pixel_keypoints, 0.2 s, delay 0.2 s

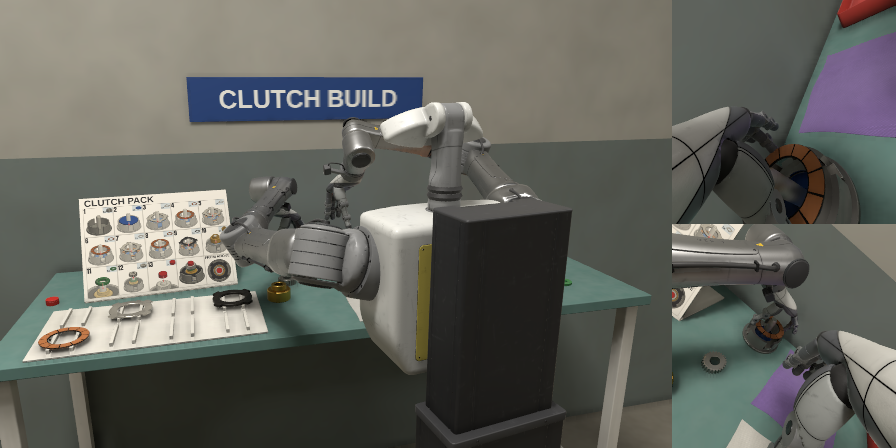R 4 -12 1463, 1 97 25, -37 -23 90, 104, tips 9 -10 133, 25 112 135, 7 113 135, -11 113 131. L -152 63 1735, 0 95 30, -52 26 -81, 104, tips 9 10 131, 27 -134 124, 8 -107 137, -15 -138 121. Base. Camera 564, 0 -97 -25

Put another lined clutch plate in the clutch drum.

R500430500509500500493485500 L453479501444538504463523499t501491502m500513500r500500500 B500500500
